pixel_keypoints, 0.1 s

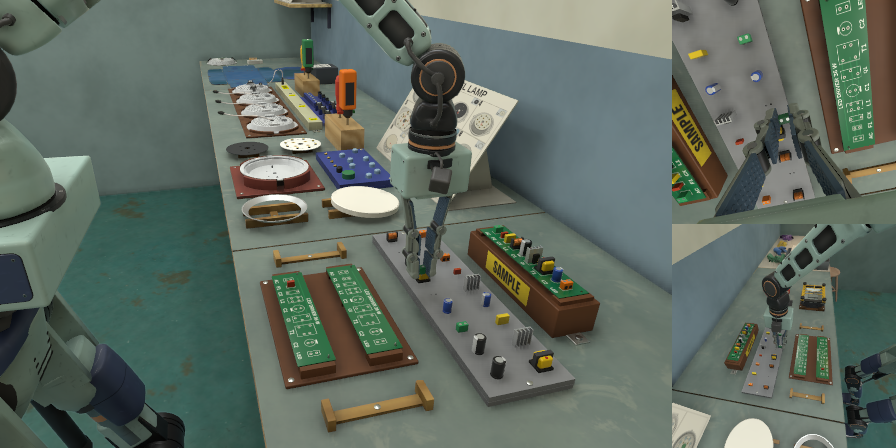R 130 58 765, 0 89 45, -97 12 -22, 14. Base. Camera 467, 0 -90 -45

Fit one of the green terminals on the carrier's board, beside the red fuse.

R553433504558541502541544504 B500500500
